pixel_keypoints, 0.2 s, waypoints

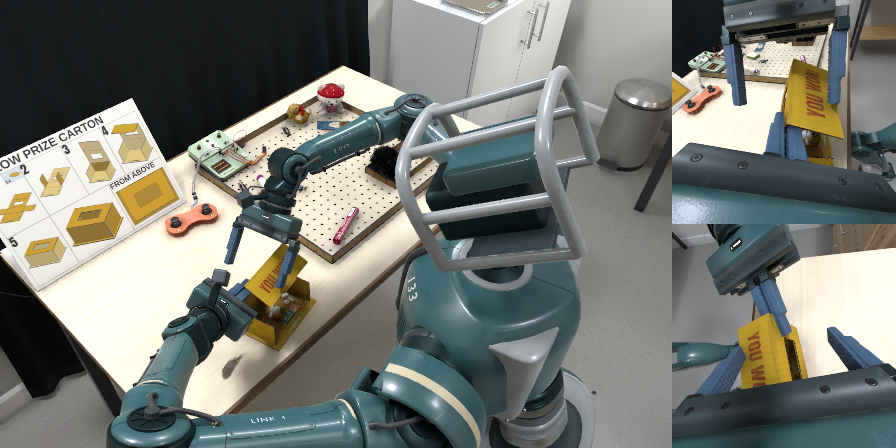R -155 87 1087, -32 94 13, -86 -34 37, 110. L -169 121 1078, 32 -30 90, 82 56 -10, 2. Base. Camera 1712, -1 -72 -69

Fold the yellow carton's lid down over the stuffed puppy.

R443490506451595508398560506 L388645500419602501412594499 B500500500
